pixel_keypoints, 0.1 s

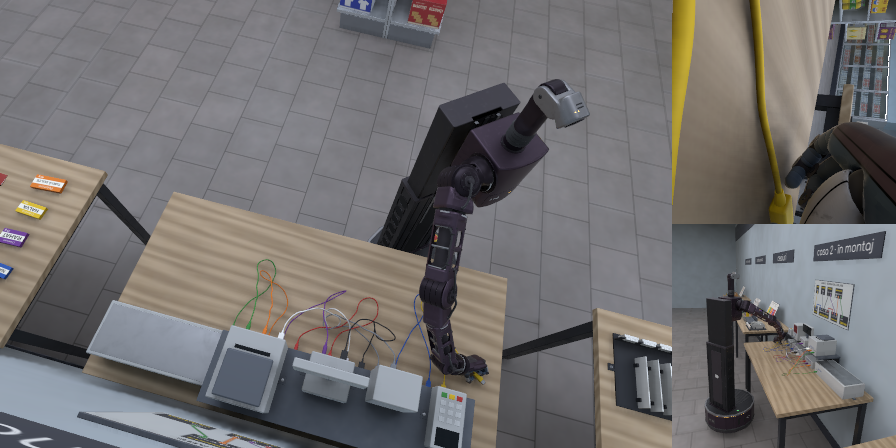R 478 513 1348, 40 82 41, 78 -54 32, 18, tips 14 18 91, 14 60 92, 5 37 62, -8 34 56, -18 33 50. Base. Camera 2210, 6 -43 -90

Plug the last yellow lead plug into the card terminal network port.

R630688500637729501642721499t500505500i500495500m500500500r500500499l501499499 B500500500
